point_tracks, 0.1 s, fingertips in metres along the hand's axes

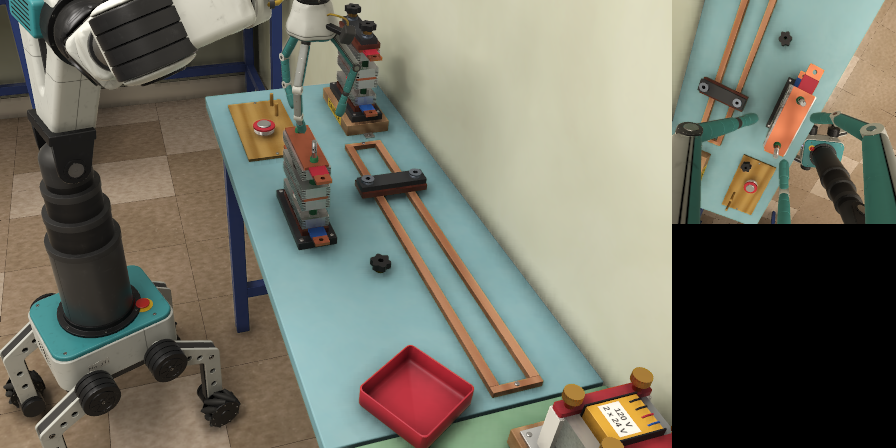R -42 -193 1213, -3 78 62, -97 12 -19, 84, tips 0 -48 199, 42 25 200, -42 24 199. Camera 828, 4 -79 -61
0: (311.5, 47.0, 1.139)
1: (340.0, 109.3, 1.223)
2: (281.4, 114.4, 1.203)
3 thumb: (0.000, -0.048, 0.199)
4 index: (0.042, 0.025, 0.200)
5 middle: (-0.042, 0.024, 0.199)

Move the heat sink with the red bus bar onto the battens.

0: (300.9, 70.3, 1.152)
1: (328.5, 129.8, 1.239)
2: (271.1, 136.8, 1.213)
4 index: (0.042, 0.025, 0.199)
